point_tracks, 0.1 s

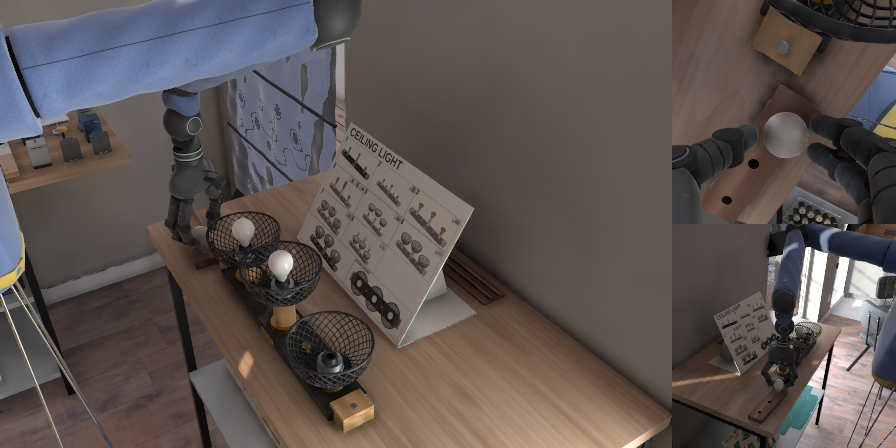R -300 14 1435, 2 83 56, -53 48 -70, 48, tips 0 -36 177, 15 34 178, -15 34 178. Base. Camera 877, -2 -83 -55
0: (192.0, 182.6, 1.369)
1: (209.7, 222.2, 1.459)
2: (189.2, 237.1, 1.412)
3: (0.000, -0.036, 0.177)
4: (0.015, 0.034, 0.178)
5: (-0.015, 0.034, 0.178)
base: (0.000, 0.000, 0.000)

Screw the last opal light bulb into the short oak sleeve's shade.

0: (192.5, 184.6, 1.371)
1: (210.2, 224.0, 1.462)
2: (189.8, 238.9, 1.415)
